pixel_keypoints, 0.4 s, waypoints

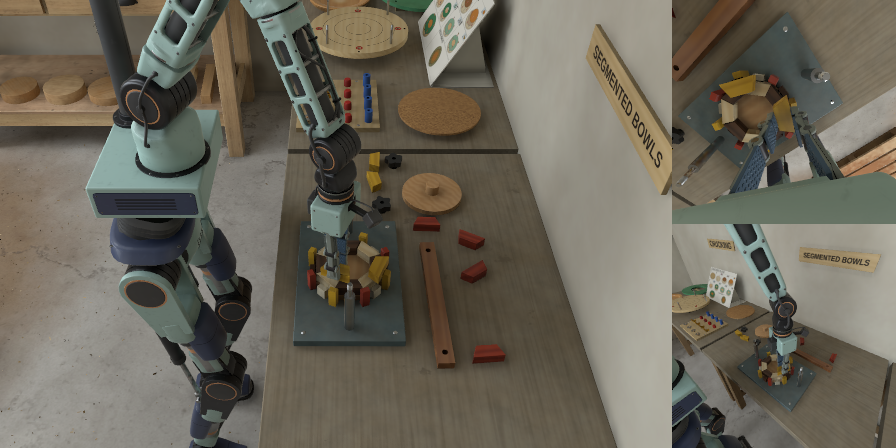R 2 78 1256, 1 73 69, -39 64 -67, 25. Base. Camera 1042, 0 -72 -69

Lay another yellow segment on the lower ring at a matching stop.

R498503514504558510496577516 B500500500
